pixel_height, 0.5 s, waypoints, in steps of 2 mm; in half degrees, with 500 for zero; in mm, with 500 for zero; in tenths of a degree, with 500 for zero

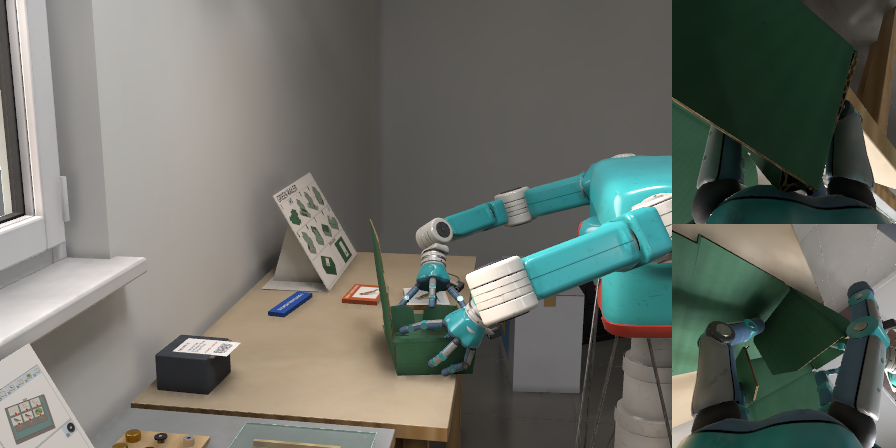R 214 614 1824, -9 74 -67, -10 -67 -73, 91, tips 0 -36 123, 82 0 118, 0 68 123, -86 0 116. L 191 627 1589, -62 76 18, 75 65 -16, 105, tips 0 33 125, 28 0 123, 0 -85 117, -8 0 123. Base. Camera 1410, 0 21 98, 100 1 0

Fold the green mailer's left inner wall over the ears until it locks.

R431315398500501500499t500500500i501500500m500500500r500500501 L433359391500497500506t500507494i507500497m500500500r499500500 B500500500
